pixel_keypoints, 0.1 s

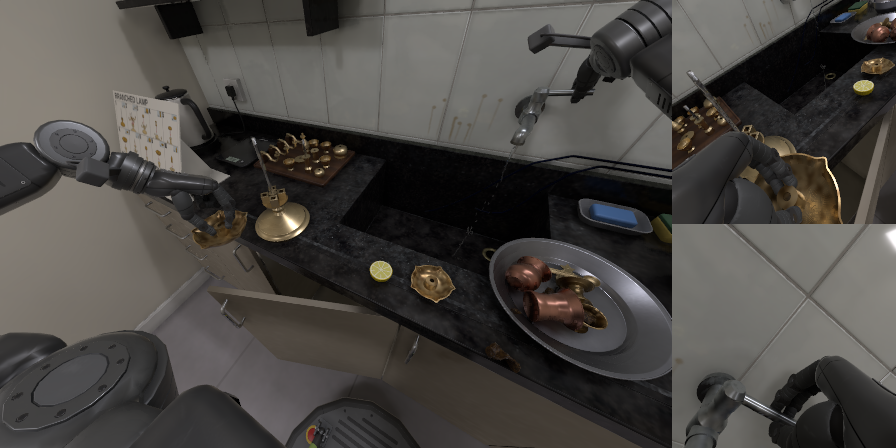R 479 -257 441, 39 31 87, 53 -85 6, 3, tips 16 39 124, 24 58 125, 7 57 125, -10 42 56, -22 42 51. L -240 3 462, 25 80 54, -76 51 -41, 16, tips 15 -31 124, 24 -61 125, 7 -62 125, -10 -43 56, -22 -42 51. Base. Head 30 38. Camera 446, -8 -69 -72

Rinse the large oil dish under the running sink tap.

R779205488738308487742297485t501518493i498489496m499492496r500500500l500500500 L346420497378504505388496491t503476491i497514494m500511495r500500500l500500500 B500500500
